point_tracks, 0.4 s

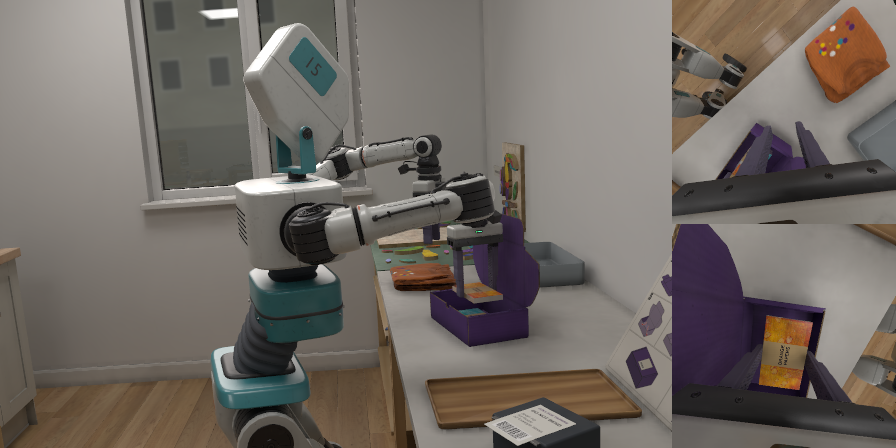R 351 164 1566, 7 98 16, -97 10 -21, 76. L 272 38 1781, 7 98 17, 53 -18 83, 44. Base. Camera 559, -7 -98 -17
0: (474.1, 241.6, 1.547)
1: (493.2, 286.3, 1.576)
2: (457.9, 291.1, 1.556)
10: (428.9, 194.6, 1.760)
11: (435.2, 234.3, 1.807)
12: (426.3, 238.8, 1.754)
base: (0.000, 0.000, 0.000)

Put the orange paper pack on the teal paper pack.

0: (471.6, 262.2, 1.584)
1: (489.6, 305.4, 1.614)
2: (456.8, 310.2, 1.595)
10: (429.0, 194.5, 1.760)
11: (435.3, 234.2, 1.807)
12: (426.4, 238.7, 1.754)
